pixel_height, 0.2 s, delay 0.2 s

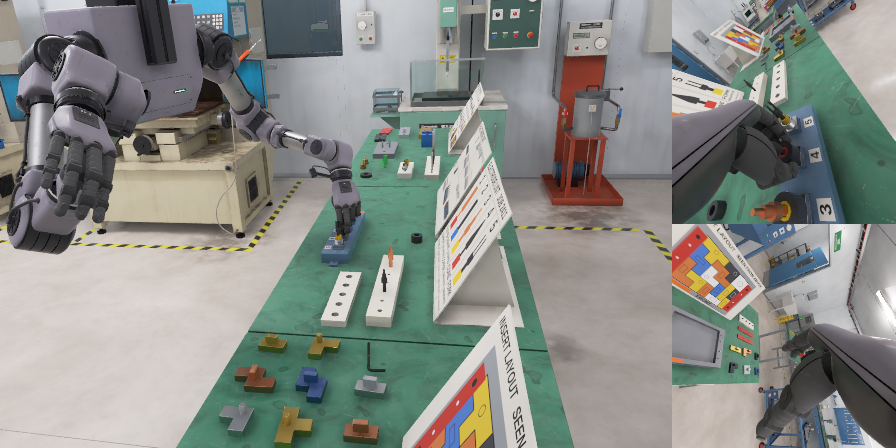R -349 222 646, -28 82 -50, 69 -19 -70, 96, tips 15 -12 123, 26 105 124, 5 106 125, -16 106 122, -40 102 103. L -16 601 1450, 1 100 0, -14 0 99, 26, tips 16 -28 124, 22 -69 125, 5 -68 125, -11 -40 61, -27 -37 56. Base. Camera 666, -2 38 93, 100 6 0

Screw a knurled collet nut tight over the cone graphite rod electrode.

R074208443 L341227065499433501504t500502500i500498500m500497500r500500501l500500502 B500500500
